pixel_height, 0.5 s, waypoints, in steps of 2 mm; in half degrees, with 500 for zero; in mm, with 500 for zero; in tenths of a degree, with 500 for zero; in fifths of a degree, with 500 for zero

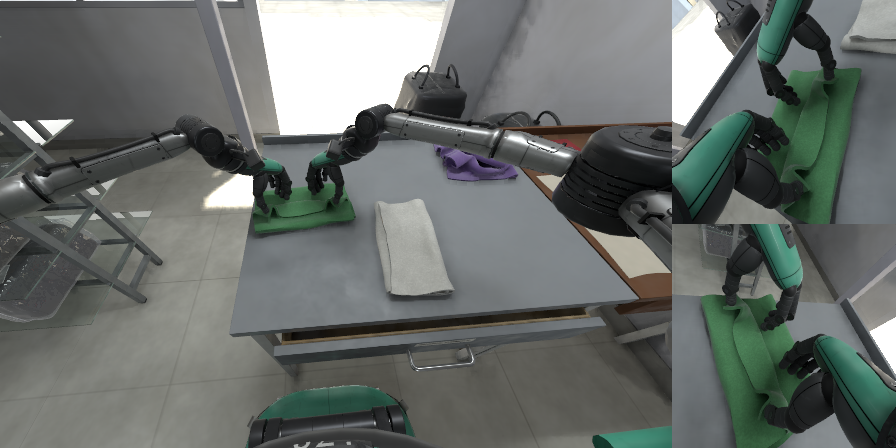R -21 415 435, -1 99 -17, -81 9 58, 51, tips 15 14 124, 21 79 125, 4 80 125, -12 80 122, -28 81 109. L -141 415 408, 4 99 -15, -56 -10 -82, 50, tips 15 -14 124, 21 -79 126, 4 -80 126, -12 -80 122, -27 -82 109. Base. Head -5 42. Camera 1265, 1 78 63, 100 -1 0

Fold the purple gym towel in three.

R326189434507504503501t500500500i500500500m500501500r500500500l500500500 L271196434506497499499t500500500i500500500m500499500r499501500l500500500 E500501
